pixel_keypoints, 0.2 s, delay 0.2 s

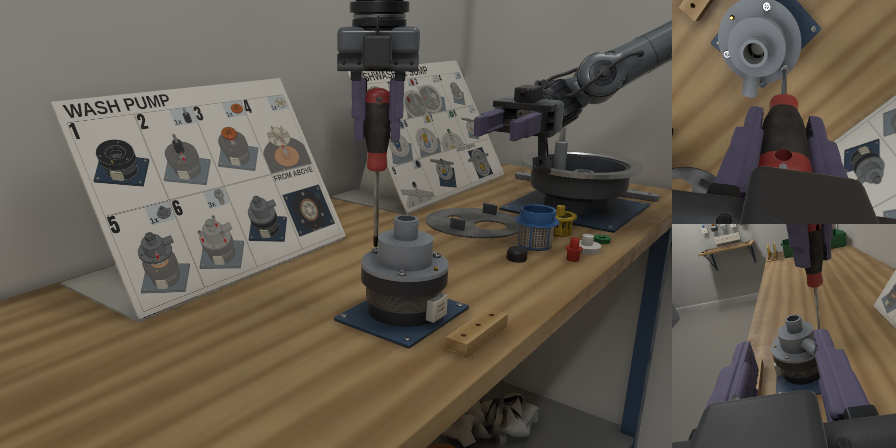R 235 -139 944, -64 29 -71, -77 -20 61, 46. L 51 -116 807, 0 95 30, -99 -3 11, 33. Base. Camera 374, 0 -95 -31

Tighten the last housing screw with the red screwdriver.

R695335500681359500640352500 L542209498534361487544359511 B500500500
